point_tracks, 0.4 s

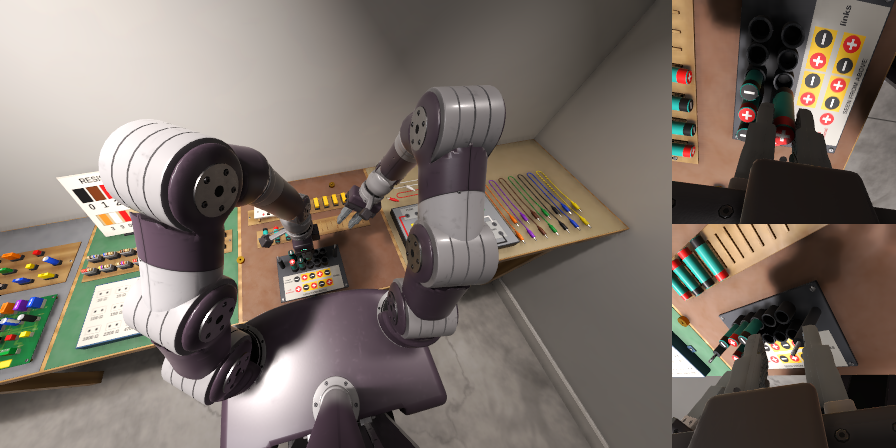R 32 -9 710, -47 56 68, 88 36 32, 30. L -88 80 673, 2 52 85, 23 83 -52, 17. Base. Camera 742, 0 -52 -85
0: (366.6, 195.8, 0.628)
1: (338.1, 217.1, 0.702)
2: (351.8, 222.9, 0.718)
10: (299.3, 229.6, 0.571)
11: (306.7, 255.1, 0.664)
12: (304.7, 244.1, 0.683)
base: (0.000, 0.000, 0.000)

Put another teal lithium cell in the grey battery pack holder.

0: (366.7, 195.7, 0.628)
1: (338.3, 217.1, 0.702)
2: (352.1, 222.5, 0.719)
10: (302.0, 235.2, 0.597)
11: (307.6, 258.6, 0.690)
12: (305.9, 249.0, 0.707)
